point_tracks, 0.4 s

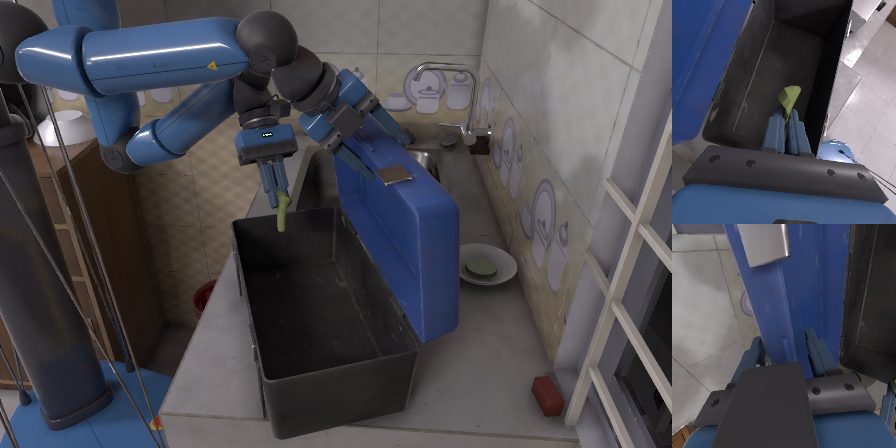R 67 -100 740, 67 51 53, -69 70 20, 58. L -97 -41 887, 24 97 -4, -92 22 -34, 8. Camera 616, 0 -85 -52
0: (324.5, 98.3, 0.676)
1: (401.9, 132.3, 0.732)
2: (362.9, 172.2, 0.748)
10: (261.7, 130.9, 0.892)
11: (270.5, 200.3, 0.883)
12: (286.1, 197.1, 0.892)

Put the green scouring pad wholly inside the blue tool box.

0: (324.5, 99.1, 0.676)
1: (401.6, 133.4, 0.733)
2: (362.7, 172.9, 0.748)
10: (262.4, 132.1, 0.892)
11: (271.9, 201.4, 0.883)
12: (286.2, 198.4, 0.892)
